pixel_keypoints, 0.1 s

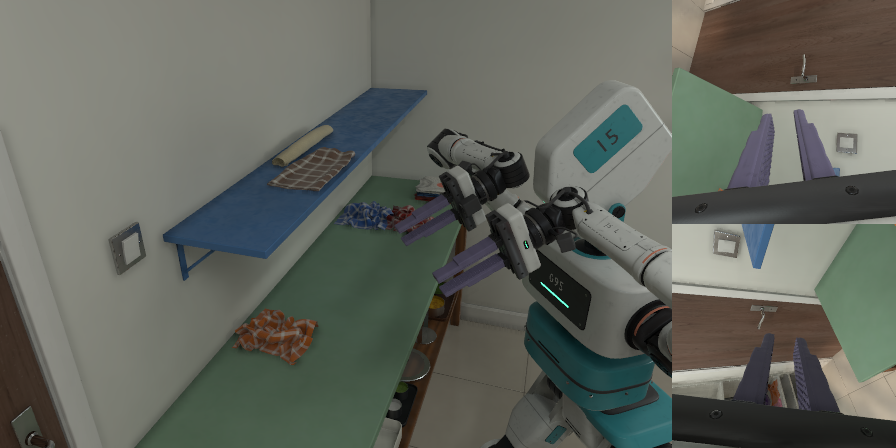R 144 19 1128, -86 51 0, 44 75 49, 24. L 192 103 956, -86 51 1, -45 -75 -49, 24. Base. Camera 999, -4 -90 -44

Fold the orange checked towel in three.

R616469501 L664534501601572501610598501 B541498433
